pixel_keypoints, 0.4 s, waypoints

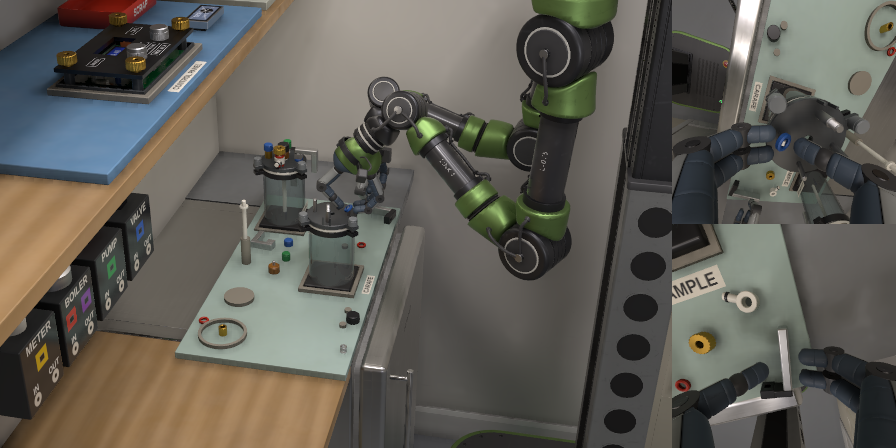R 78 -58 2290, -1 87 49, 40 -45 80, 28, tips 0 -23 129, 12 22 130, -12 22 130. L 23 -27 1963, -15 86 49, -99 -13 -8, 17, tips 0 18 129, 12 -16 130, -12 -17 131. Base. Camera 1117, 0 -87 -49

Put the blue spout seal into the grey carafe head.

Rt500500500i500500500m500500500 L521383495500464495522468496t500500500i500499500m500500500 B500500500
